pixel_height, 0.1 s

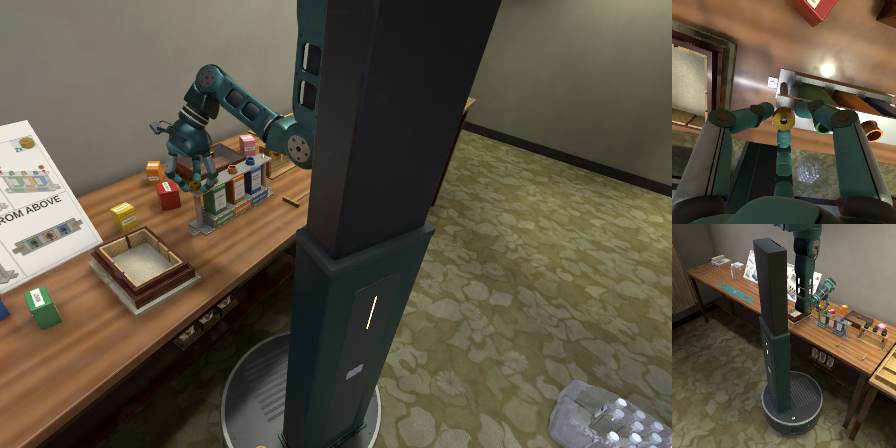R -285 494 751, -1 100 0, 77 0 64, 30, tips 0 -23 153, 20 12 152, -21 12 153. Base. Camera 634, 7 61 79, 99 -12 0

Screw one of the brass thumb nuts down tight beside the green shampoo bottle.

R194182141500459500491t500505500i496498500m504498500 B500500500
